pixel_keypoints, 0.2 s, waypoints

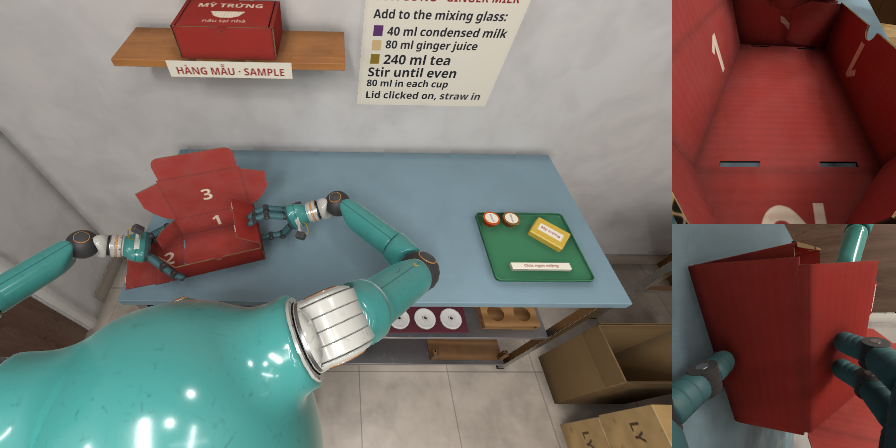R -218 12 946, -95 30 8, -23 -54 -81, 75, tips 0 -47 145, 12 45 146, -12 45 146. L -429 70 943, 88 8 46, 24 77 -59, 126, tips 0 94 134, 12 -88 139, -12 -83 143. Base. Camera 833, 2 -60 -80

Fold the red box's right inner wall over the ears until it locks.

R462487499429516497416493505t500500500i500499501m500500500 L300531501348567501350504501t500486509i500502501m500501499 B500500500
